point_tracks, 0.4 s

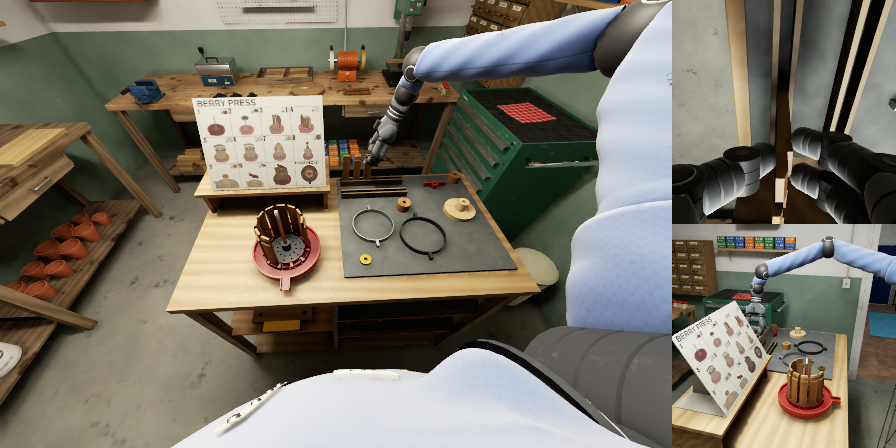R 139 -265 920, -37 64 68, 6 74 -67, 9, tips 0 -16 177, 15 15 179, -15 16 178. Base. Head -10 50. Camera 1539, 0 -64 -77
0: (383.8, 131.7, 0.839)
1: (368.2, 156.5, 0.930)
2: (369.3, 160.4, 0.910)
3: (0.000, -0.016, 0.177)
4: (0.015, 0.015, 0.179)
5: (-0.015, 0.016, 0.178)
base: (0.000, 0.000, 0.000)
head: (-0.182, 0.870)

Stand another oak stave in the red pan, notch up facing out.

0: (384.2, 129.0, 0.830)
1: (368.6, 154.9, 0.918)
2: (369.4, 157.5, 0.905)
3: (0.000, -0.004, 0.172)
4: (0.015, 0.006, 0.175)
5: (-0.015, 0.007, 0.175)
